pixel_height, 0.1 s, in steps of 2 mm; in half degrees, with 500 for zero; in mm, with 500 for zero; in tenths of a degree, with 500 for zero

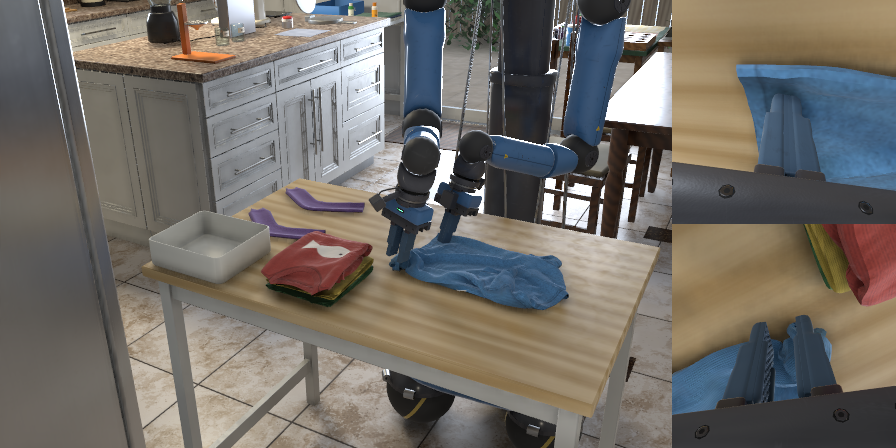R 109 666 1319, -19 98 6, -68 -17 72, 21. L 232 707 1473, -30 95 -9, 65 13 -75, 0. Base. Camera 1505, -1 41 91, 100 3 0

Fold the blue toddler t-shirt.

R399246426499504500500 L444237398
